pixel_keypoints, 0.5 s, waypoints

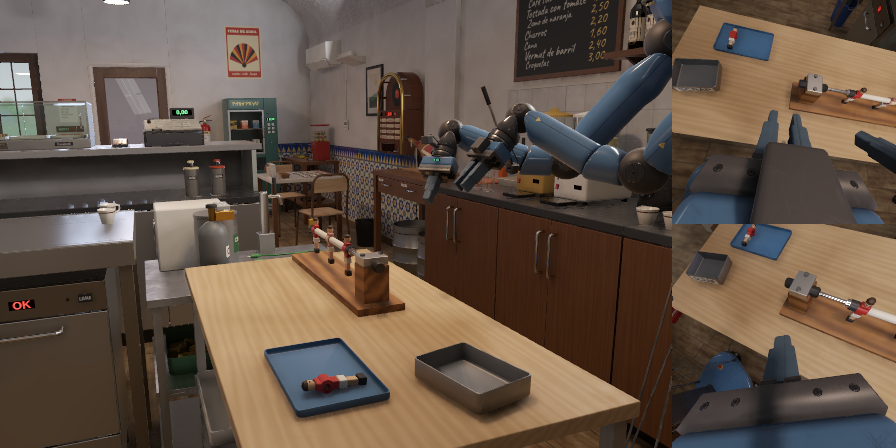R 251 -71 1477, -36 86 -36, -81 -10 57, 0. L 310 -97 1320, -66 74 -11, -34 -17 92, 19. Base. Camera 483, -2 -98 -19

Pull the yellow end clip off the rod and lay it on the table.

R603406501594460501587459501 L657386501621438501630441501 B568411499
